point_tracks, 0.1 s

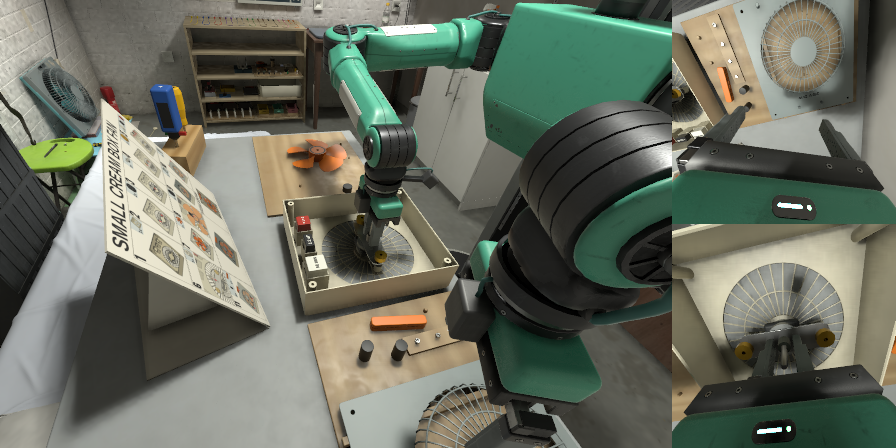R 76 23 660, -8 75 66, 27 66 -71, 26. L 125 140 290, -7 75 66, -13 65 -75, 110. Base. Camera 1302, 8 -74 -66
0: (380.0, 187.9, 0.580)
1: (366.7, 226.7, 0.676)
2: (374.1, 241.2, 0.643)
10: (530.1, 296.5, 0.210)
11: (483.1, 455.5, 0.241)
12: (456.2, 312.1, 0.338)
base: (0.000, 0.000, 0.000)

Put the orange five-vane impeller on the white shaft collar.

0: (381.3, 181.4, 0.570)
1: (367.6, 221.8, 0.666)
2: (375.2, 236.3, 0.633)
10: (529.6, 296.3, 0.211)
11: (482.9, 455.3, 0.241)
12: (456.1, 312.0, 0.338)
